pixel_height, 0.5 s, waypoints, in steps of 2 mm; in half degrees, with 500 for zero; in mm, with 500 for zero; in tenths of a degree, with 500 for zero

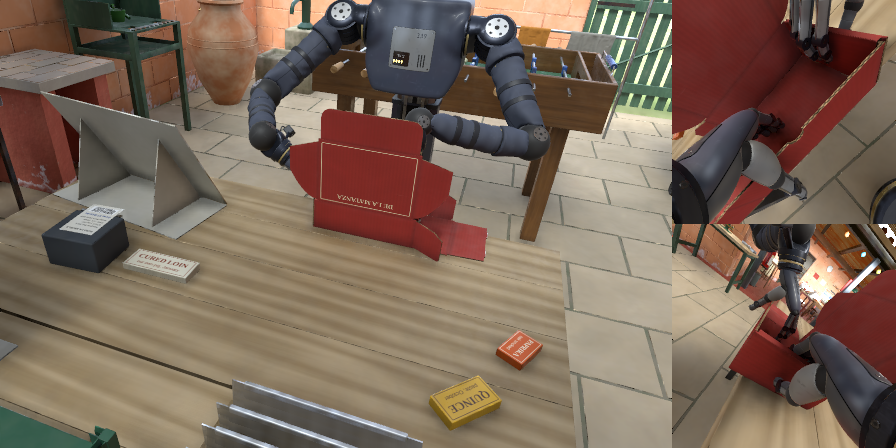R 4 601 1120, 35 93 -11, 88 -36 -31, 6, tips 16 37 123, 21 57 123, 4 59 123, -12 60 120, -27 65 109. L 178 617 1121, 8 99 12, 52 -14 84, 94, tips 15 8 124, 21 -101 126, 4 -102 125, -12 -101 121, -28 -100 105. Base. Camera 1422, 3 52 85, 100 -5 0

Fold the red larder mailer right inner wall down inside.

R325196411502501510494t501522491i500491496m500498499r500500500l500496499 L392206399503500498497t500500499i500500500m500506502r500500500l500498500 B500500500
